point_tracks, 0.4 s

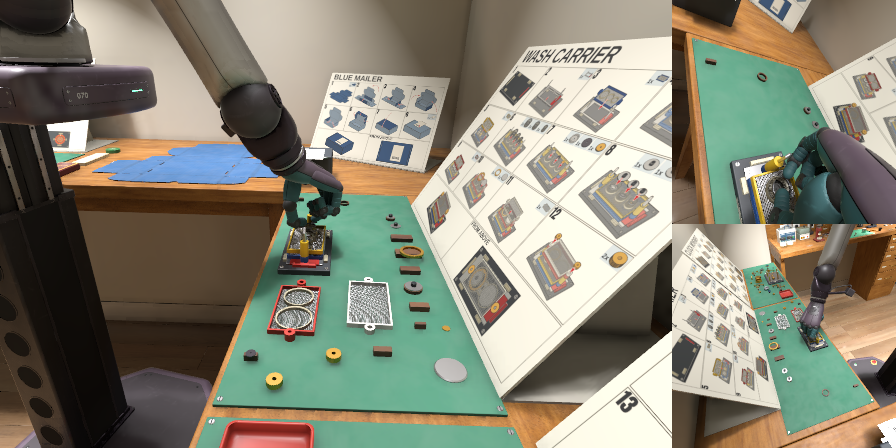R -45 5 662, -3 92 40, 72 -26 65, 4, tips 17 33 106, 18 61 108, 6 44 74, -10 41 65, -21 39 59. Base. Camera 1186, 3 -92 -39
0: (309.1, 157.6, 0.614)
1: (303.6, 227.7, 0.654)
2: (314.2, 224.0, 0.670)
3: (0.017, 0.033, 0.106)
4: (0.018, 0.061, 0.108)
5: (0.006, 0.044, 0.074)
6: (-0.010, 0.041, 0.065)
7: (-0.021, 0.039, 0.059)
base: (0.000, 0.000, 0.000)

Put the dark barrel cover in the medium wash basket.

0: (306.1, 143.8, 0.583)
1: (300.6, 218.3, 0.623)
2: (311.4, 214.7, 0.638)
3: (0.018, 0.033, 0.107)
5: (0.006, 0.044, 0.073)
6: (-0.010, 0.040, 0.066)
